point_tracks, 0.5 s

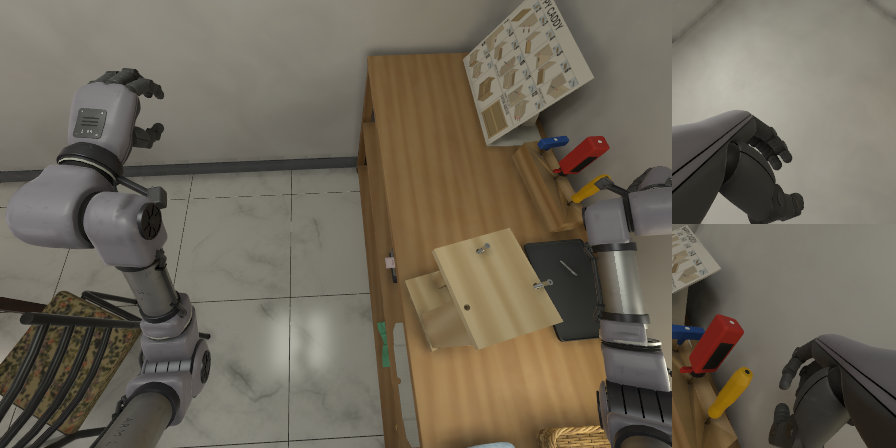R 641 -62 643, 29 20 93, 73 -68 -8, 7, tips 16 31 109, 22 62 110, 5 43 75, -11 40 66, -27 37 60. L -293 -183 474, -4 -40 91, -9 91 40, 36, tips 15 -21 124, 23 -72 125, 5 -73 125, -13 -72 122, -34 -74 110. Base. Head 0 66. Camera 1571, 0 -41 -91
0: (669.4, 175.3, 0.531)
1: (622.0, 198.9, 0.644)
2: (631.9, 190.5, 0.642)
3: (0.016, 0.031, 0.109)
4: (0.022, 0.062, 0.110)
5: (0.005, 0.043, 0.075)
6: (-0.011, 0.040, 0.066)
7: (-0.027, 0.037, 0.060)
10: (102.6, 115.1, 0.364)
11: (156.4, 128.3, 0.485)
12: (151.0, 91.1, 0.463)
13: (0.015, -0.021, 0.124)
14: (0.023, -0.072, 0.125)
15: (0.005, -0.073, 0.125)
16: (-0.013, -0.072, 0.122)
17: (-0.034, -0.074, 0.110)
base: (0.000, 0.000, 0.000)
head: (0.000, 1.150)

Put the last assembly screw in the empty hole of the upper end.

0: (639.0, 229.2, 0.614)
1: (592.4, 247.6, 0.725)
2: (601.2, 242.6, 0.727)
3: (0.016, 0.031, 0.108)
4: (0.022, 0.062, 0.109)
10: (102.6, 115.2, 0.364)
11: (156.4, 128.4, 0.485)
12: (151.0, 91.3, 0.463)
15: (0.005, -0.074, 0.125)
16: (-0.013, -0.073, 0.122)
17: (-0.033, -0.074, 0.110)
